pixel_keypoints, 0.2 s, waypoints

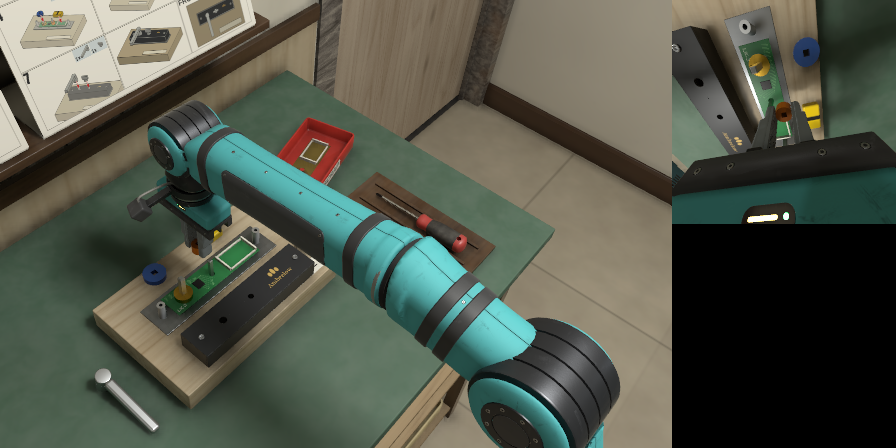R -218 31 1112, -8 65 75, -77 -52 37, 21. Base. Camera 992, 8 -65 -75

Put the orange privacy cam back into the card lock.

R368457491376539495368529488 B500500500
